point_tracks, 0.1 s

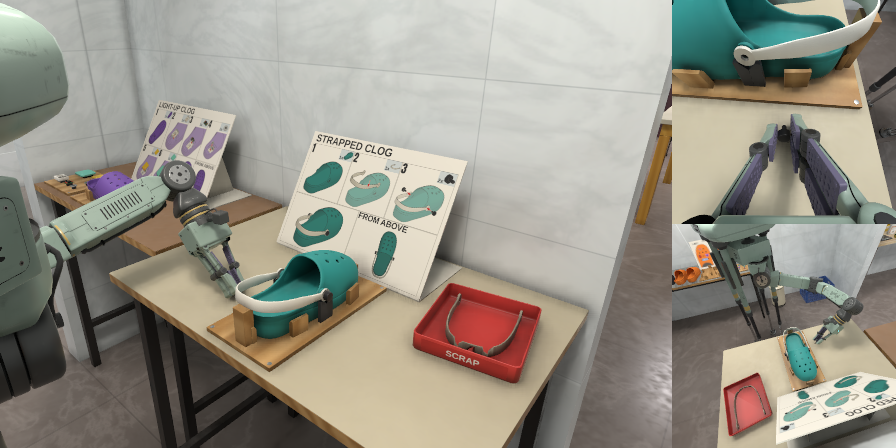R -207 124 965, 50 86 -3, -59 32 -74, 16. Base. Camera 527, 1 -92 -40
0: (204.8, 232.8, 0.969)
1: (240.3, 279.9, 0.978)
2: (227.2, 287.1, 0.952)
base: (0.000, 0.000, 0.000)

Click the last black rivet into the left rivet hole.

0: (207.0, 226.6, 0.970)
1: (240.6, 274.5, 0.969)
2: (233.2, 278.4, 0.954)
